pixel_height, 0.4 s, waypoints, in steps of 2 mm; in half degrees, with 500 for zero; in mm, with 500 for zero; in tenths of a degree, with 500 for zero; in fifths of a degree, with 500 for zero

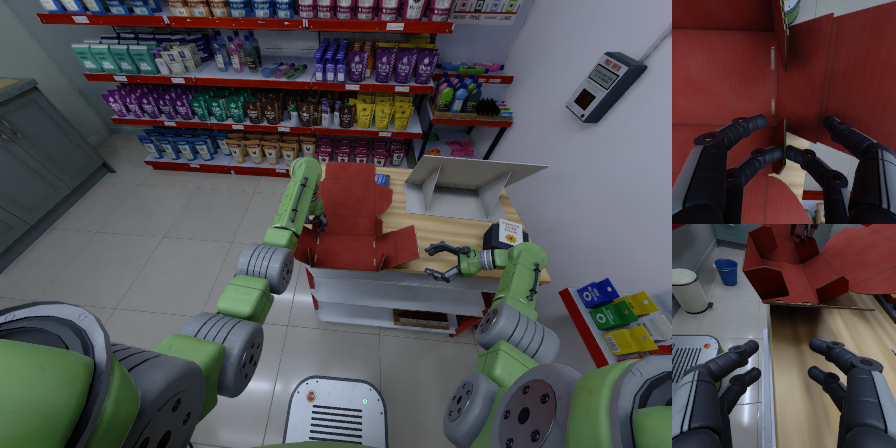R 322 706 391, -77 57 28, 19 -21 96, 55, tips 18 -35 146, 18 36 147, -18 36 147, -18 -36 147. L -88 686 531, 0 100 -1, -100 0 7, 61, tips 18 51 147, 18 -27 146, -18 -7 141, -18 7 141. Base. Head 5 52. Camera 1626, 0 79 62, 100 0 0

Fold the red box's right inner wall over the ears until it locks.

R416257461503496499501t500500500i500501500m500500500r500500500 L311225470500500500501t500500500i500500500m500512493r500488493 B500500500
